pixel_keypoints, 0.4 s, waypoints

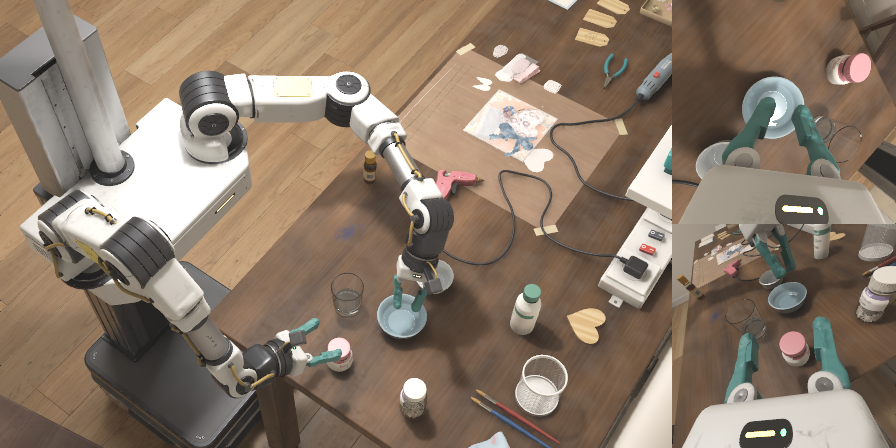R -23 216 1619, 79 -24 57, 55 67 -49, 61. L 139 152 1688, -20 85 48, -98 -19 -7, 20. Camera 1573, -2 -57 -82

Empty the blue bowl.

R433702499475647499498695499 L615525541587605521606613523
